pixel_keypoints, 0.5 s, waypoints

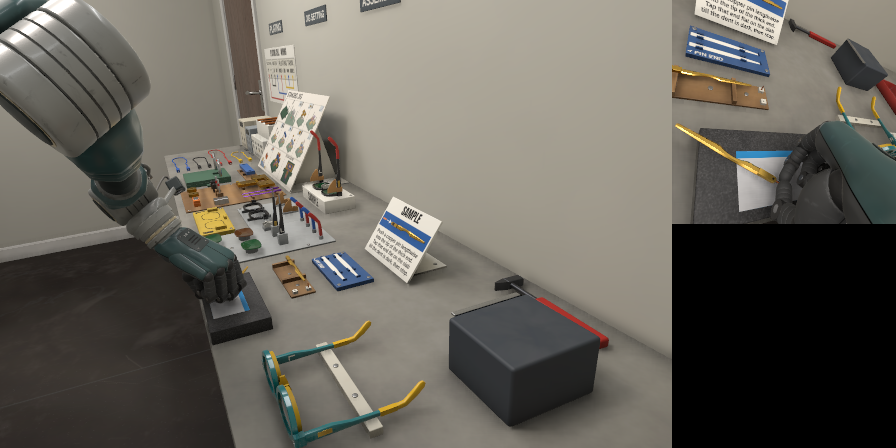R -185 126 739, 9 90 42, 97 1 -22, 0, tips 17 39 106, 19 52 108, 7 43 71, -10 41 63, -21 40 57. Base. Camera 382, -7 -93 -35

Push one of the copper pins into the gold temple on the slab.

R369516500378615501392615499t500494500i499509500m500500503r500500503l500499503 B500500500
